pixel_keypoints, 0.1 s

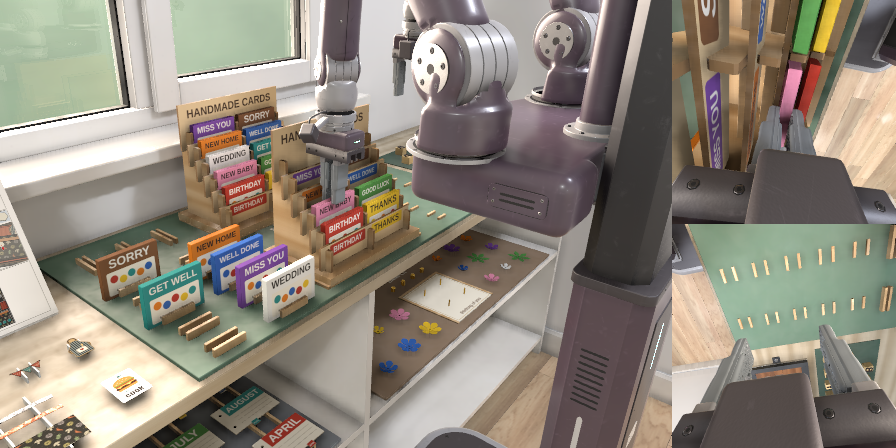R 173 -293 1293, -1 91 41, -76 -28 58, 70. L -4 -53 1046, -3 92 39, 76 27 -59, 11. Base. Camera 1289, 1 -91 -42

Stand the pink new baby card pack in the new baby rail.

R580220500 L499358500501457503492453497 B500500500
